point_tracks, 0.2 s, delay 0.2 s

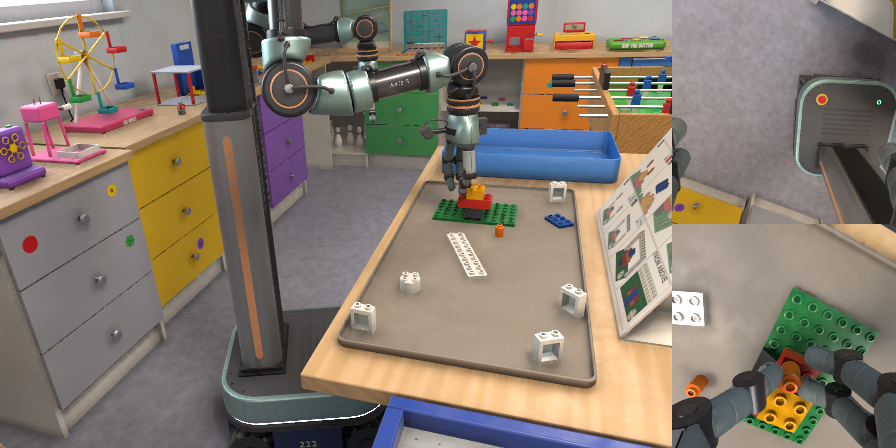R 248 -75 1056, 7 91 41, -16 -39 91, 11, tips 0 -9 145, 12 22 147, -12 16 145. L 100 -330 1570, 7 91 41, 4 41 -91, 126, tips 0 75 145, 12 -74 147, -12 -74 147. Base. Camera 1222, -6 -91 -42
0: (461.7, 125.5, 1.007)
1: (463.2, 187.9, 1.042)
2: (457.4, 182.6, 1.070)
3: (0.000, -0.009, 0.145)
4: (0.012, 0.022, 0.147)
5: (-0.012, 0.016, 0.145)
10: (367.2, 68.9, 1.520)
11: (371.3, 116.6, 1.503)
12: (366.6, 105.6, 1.636)
13: (0.000, 0.075, 0.145)
14: (0.012, -0.074, 0.147)
15: (-0.012, -0.074, 0.147)
base: (0.000, 0.000, 0.000)

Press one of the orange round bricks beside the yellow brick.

0: (461.1, 125.7, 1.008)
1: (461.5, 187.1, 1.048)
2: (457.8, 183.7, 1.067)
3: (0.000, -0.002, 0.142)
5: (-0.012, 0.006, 0.142)
10: (367.3, 68.9, 1.520)
11: (371.4, 116.6, 1.503)
12: (366.7, 105.6, 1.636)
